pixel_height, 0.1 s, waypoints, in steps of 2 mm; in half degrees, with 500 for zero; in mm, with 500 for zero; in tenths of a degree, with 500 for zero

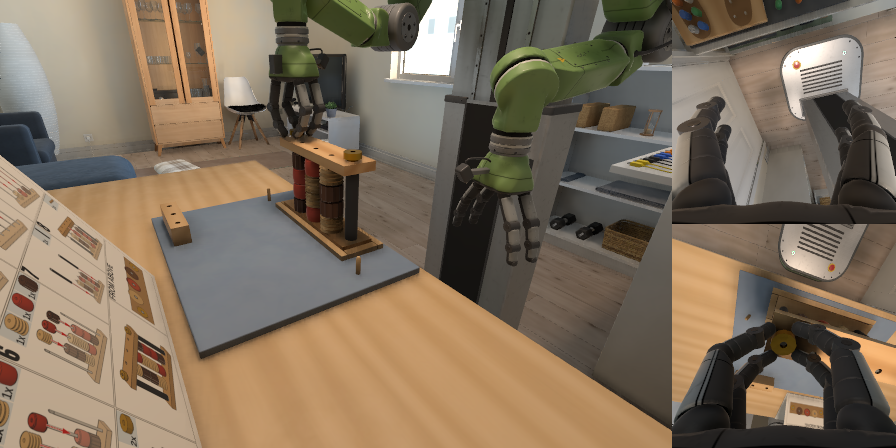R -78 133 716, 0 100 0, 77 -1 -64, 17, tips 19 -16 147, 18 17 147, -18 16 146, -18 -17 147. L 274 287 556, 0 100 0, -28 0 96, 126, tips 18 74 147, 18 -74 147, -18 -74 147, -18 74 147. Base. Camera 1095, 0 43 90, 100 0 0

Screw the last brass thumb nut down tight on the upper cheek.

R296128481500448500501t500499500m500501500r500500500 L490235404500498500500 B501500500
